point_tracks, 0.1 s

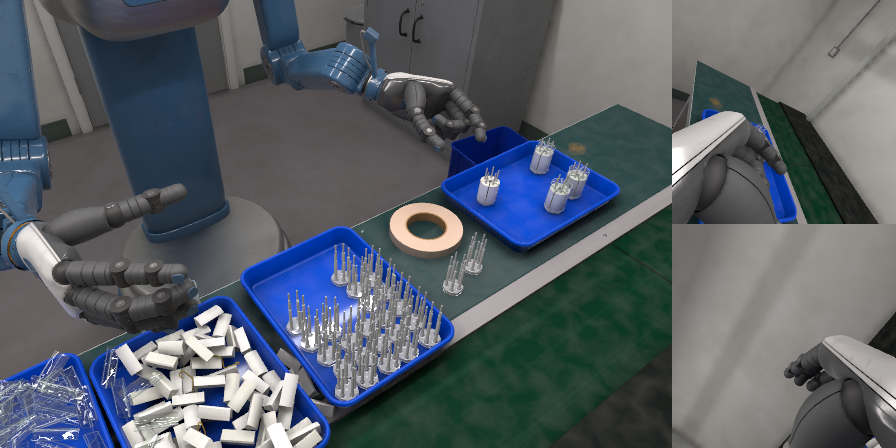R -188 11 604, 96 -25 10, 24 60 -77, 136, tips 21 -15 175, 30 148 177, 6 149 178, -18 150 173, -40 147 146. L 234 -164 996, 40 80 -45, -90 23 -38, 49, tips 22 -16 177, 22 -112 178, 9 -62 105, -14 -57 94, -31 -56 85. Camera 725, 0 -74 -67
0: (66.0, 259.5, 0.592)
1: (171.6, 194.7, 0.664)
2: (171.9, 278.2, 0.544)
3: (0.021, -0.015, 0.175)
4: (0.030, 0.148, 0.177)
5: (0.006, 0.149, 0.178)
6: (-0.018, 0.150, 0.173)
7: (-0.040, 0.147, 0.146)
10: (428.1, 93.4, 1.051)
11: (443.4, 139.7, 0.983)
12: (472.8, 133.5, 1.009)
13: (0.022, -0.016, 0.177)
14: (0.022, -0.112, 0.178)
15: (0.009, -0.062, 0.105)
16: (-0.014, -0.057, 0.094)
17: (-0.031, -0.056, 0.085)

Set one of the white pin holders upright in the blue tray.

0: (65.5, 259.8, 0.591)
1: (171.3, 195.0, 0.664)
2: (171.4, 278.4, 0.544)
10: (419.5, 115.7, 1.017)
11: (440.1, 169.3, 0.967)
12: (463.8, 161.1, 0.993)
13: (0.022, -0.025, 0.177)
14: (0.022, -0.107, 0.178)
15: (0.009, -0.062, 0.106)
17: (-0.030, -0.055, 0.084)
